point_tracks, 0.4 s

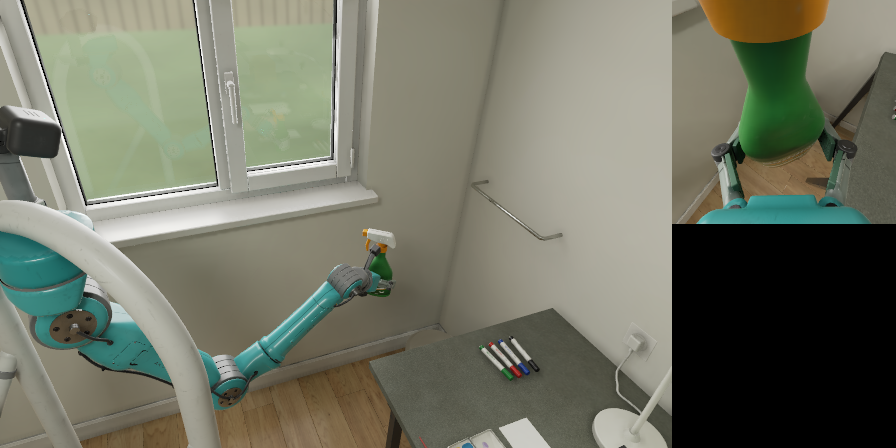R 136 168 1409, 48 7 87, 81 34 -48, 78. Camera 1841, 2 -84 -54
0: (362.3, 278.6, 1.304)
1: (365.5, 271.2, 1.433)
2: (392.9, 283.7, 1.386)

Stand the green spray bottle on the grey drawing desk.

0: (373.6, 305.9, 1.261)
1: (383.0, 297.9, 1.383)
2: (406.4, 312.9, 1.331)
